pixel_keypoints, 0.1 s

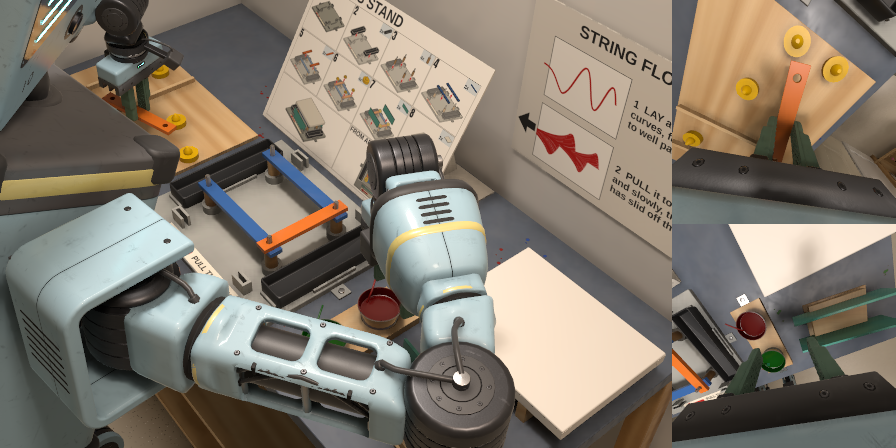R 77 85 1134, 1 72 70, 43 62 -65, 62. L -349 -203 1537, -5 67 74, -56 59 -58, 21. Base. Camera 995, -1 -72 -69

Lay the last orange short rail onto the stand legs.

R561498500 L305247488308340489318324487 B500500500
